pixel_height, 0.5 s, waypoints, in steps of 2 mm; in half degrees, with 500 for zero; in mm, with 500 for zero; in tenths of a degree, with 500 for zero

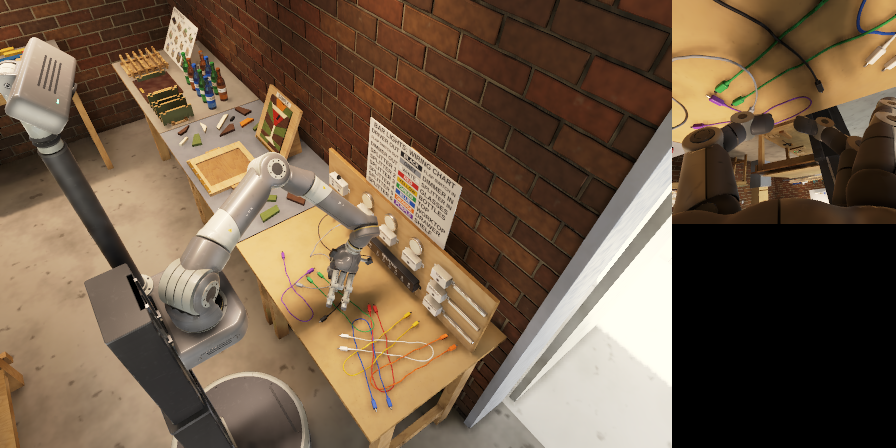R -17 1332 919, -43 88 -18, 13 -14 -98, 24, tips 0 -25 158, 30 120 161, 0 22 160, -30 124 157. Base. Camera 2280, 0 74 67, 100 0 0

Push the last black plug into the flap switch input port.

R327302456504441501501t500500500i500505496m500500500r500500500 B500500500
